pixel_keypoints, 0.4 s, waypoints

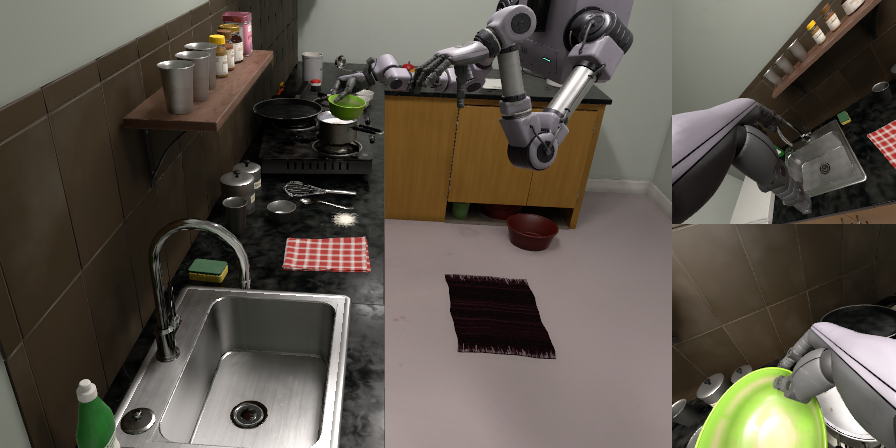R -5 -447 2095, -54 81 -23, -75 -34 57, 0, tips 15 39 124, 21 51 126, 5 49 123, -11 46 121, -28 48 110. L 229 -289 1312, -30 91 29, 94 23 25, 96, tips 15 12 123, 26 -105 124, 5 -106 125, -16 -106 122, -40 -102 103. Base. Camera 1762, 2 -88 -47

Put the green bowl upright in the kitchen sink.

R515276500501314498495312501t505533483i498472484m500491494r500497498l500500500 L619228499 B562589503
